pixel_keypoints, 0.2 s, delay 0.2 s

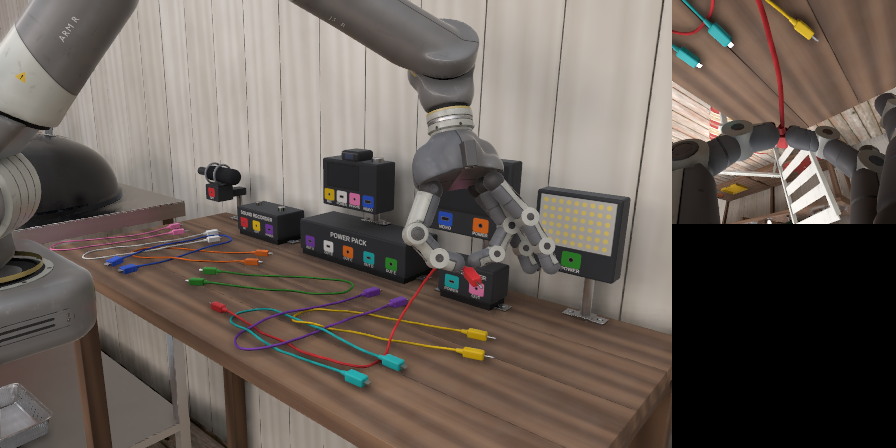R 169 55 717, 10 99 -8, 99 -10 10, 5, tips 0 -17 159, 30 96 176, 0 11 159, -30 96 176. Base. Camera 392, 0 -97 -25

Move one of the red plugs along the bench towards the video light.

R660528429680673440689664454t500516489i500500500m500478486r500500500 B500500500
